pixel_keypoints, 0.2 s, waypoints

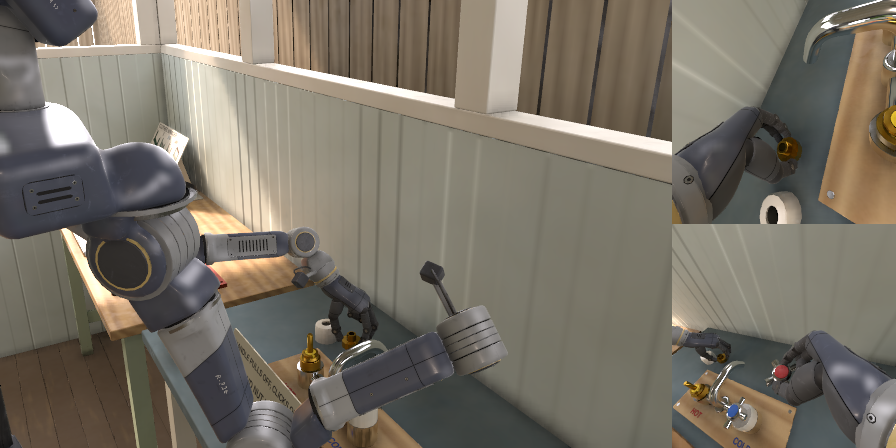R 160 198 953, -42 46 78, 80 -21 56, 12, tips 14 28 124, 16 64 125, 6 45 62, -10 43 55, -22 42 51. L 33 248 1318, 0 94 35, -97 -8 23, 34, tips 15 -23 124, 24 -71 126, 6 -72 125, -10 -42 56, -22 -41 51. Base. Camera 740, 0 -94 -35

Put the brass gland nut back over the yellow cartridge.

R646648499595688503604683496t506538483i506463480m500500500r500500500l500500500 L514566487505641484523643490t501480495i499511498m500511497r500501500l501501501 B500500500
